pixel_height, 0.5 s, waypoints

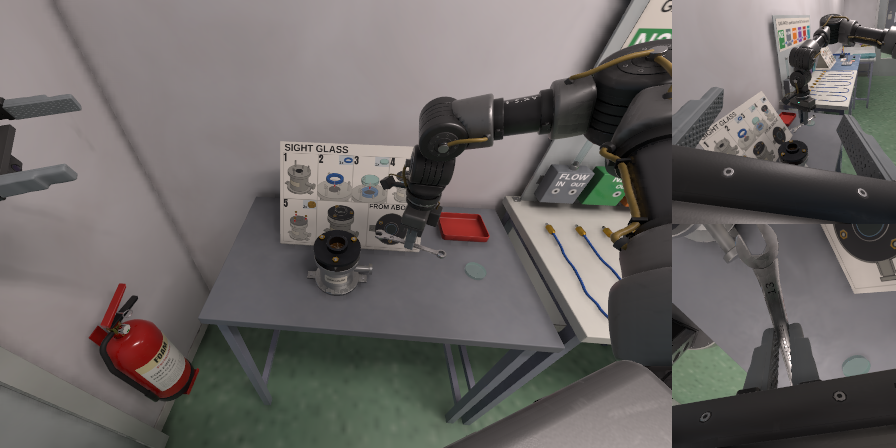R 179 488 463, 0 100 1, 45 0 89, 12. L -340 159 331, 94 -4 34, 33 34 -88, 110. Base. Camera 635, 0 68 73, 100 0 0

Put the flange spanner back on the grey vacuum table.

R424278039499610500488 L064135476500500500500 B500500499
